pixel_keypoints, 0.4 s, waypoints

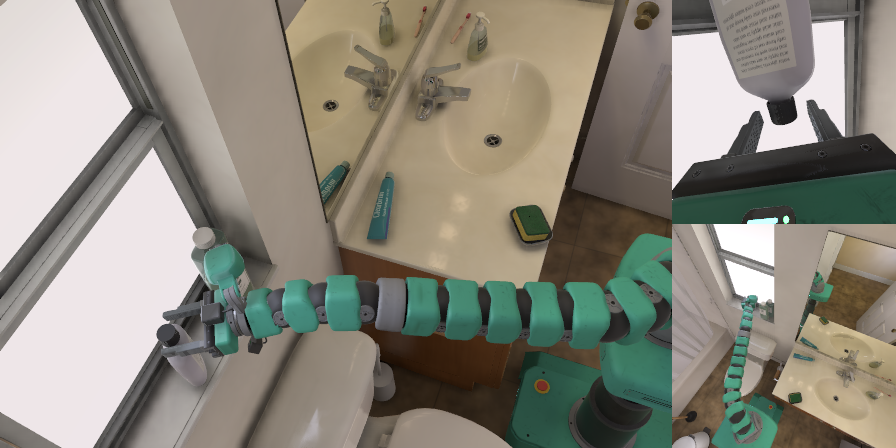R -299 198 1110, -97 23 11, 13 81 -58, 62. Camera 1759, -12 -57 -81

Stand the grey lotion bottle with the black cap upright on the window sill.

R421624470357612474356681469
